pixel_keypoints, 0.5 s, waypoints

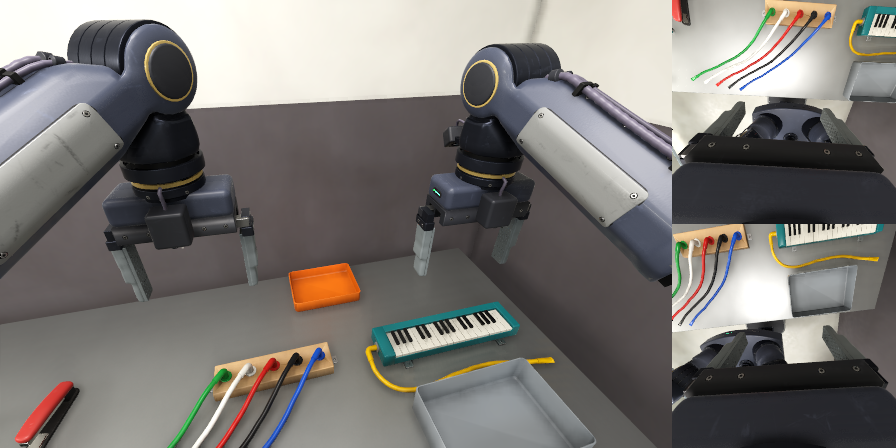R 173 48 436, 0 85 52, 98 -11 18, 110. L -160 66 372, 0 85 52, 98 -11 19, 110. Base. Camera 1628, 0 -85 -53

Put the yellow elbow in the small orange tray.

R646429492580561494666541494 L334443491419572493301596493 B546484518
